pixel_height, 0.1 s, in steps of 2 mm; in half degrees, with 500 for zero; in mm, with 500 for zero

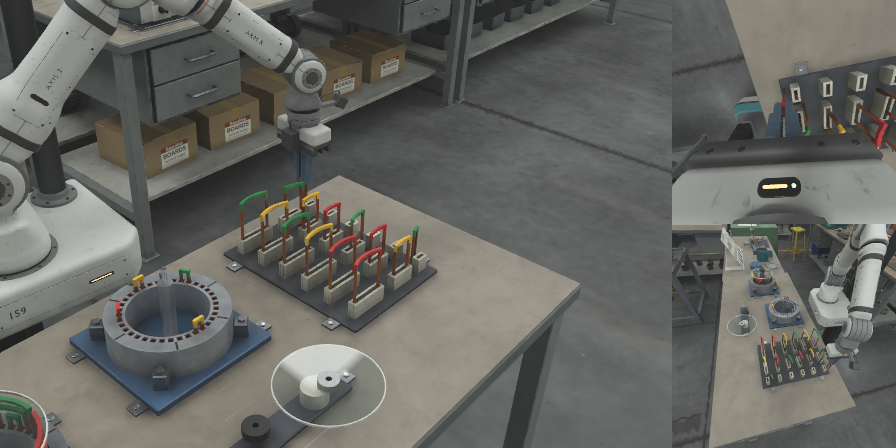R -43 734 1332, 0 100 0, 68 0 -74, 4. Camera 1675, 2 54 84, 100 -3 0

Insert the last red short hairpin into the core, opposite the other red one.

R303161486500500500496
